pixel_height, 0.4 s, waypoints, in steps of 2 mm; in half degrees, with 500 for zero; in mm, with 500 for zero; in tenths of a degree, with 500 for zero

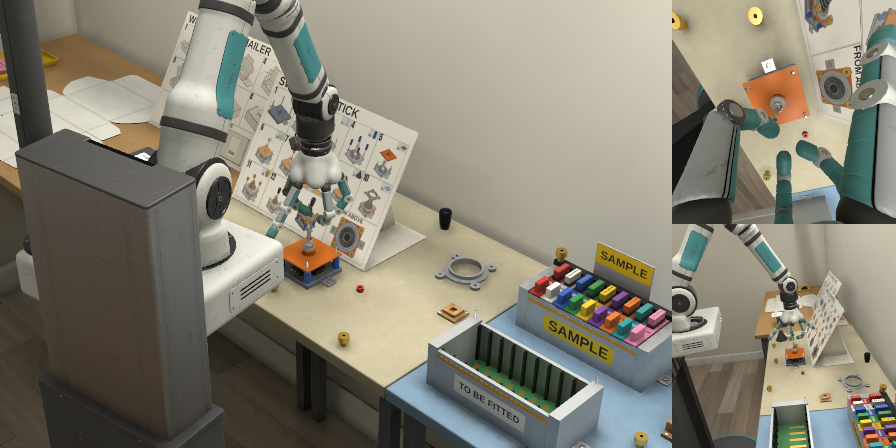R -36 1100 1839, 0 100 1, 88 0 -48, 28, tips 0 -22 133, 112 -37 130, 13 18 133, -13 18 133, -109 -35 133. Base. Camera 2034, 0 52 86, 100 0 0

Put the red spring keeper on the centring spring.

R319218467500406499499t500500500i500501500m500500500r500500500l496499496
